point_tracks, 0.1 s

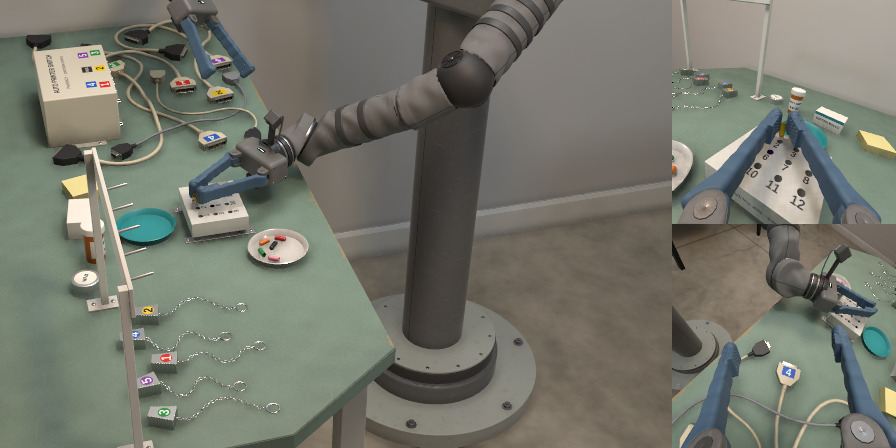R -208 -296 2152, 50 86 -12, -45 13 -88, 124. L -235 -57 1934, -72 40 -56, -69 -46 56, 7. Camera 1128, 3 -82 -57
0: (196.5, 17.0, 2.167)
1: (246.2, 68.7, 2.215)
2: (205.8, 69.7, 2.089)
10: (252.1, 164.4, 2.002)
11: (194.1, 186.7, 1.942)
12: (203.7, 193.5, 1.927)

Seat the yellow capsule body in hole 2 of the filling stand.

10: (253.0, 167.3, 2.007)
11: (194.9, 189.5, 1.947)
12: (205.0, 196.7, 1.932)
